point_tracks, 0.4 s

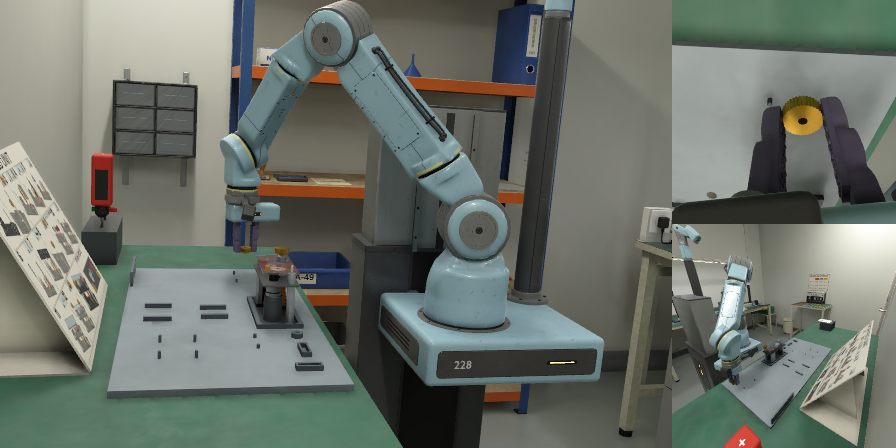R -196 45 1482, -7 98 17, 88 -2 47, 23. Base. Camera 383, 6 -98 -18
0: (241.5, 186.6, 1.461)
1: (228.8, 245.4, 1.471)
2: (248.7, 244.6, 1.492)
base: (0.000, 0.000, 0.000)

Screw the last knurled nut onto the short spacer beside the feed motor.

0: (248.3, 179.1, 1.413)
1: (241.3, 240.9, 1.418)
2: (250.4, 238.4, 1.448)
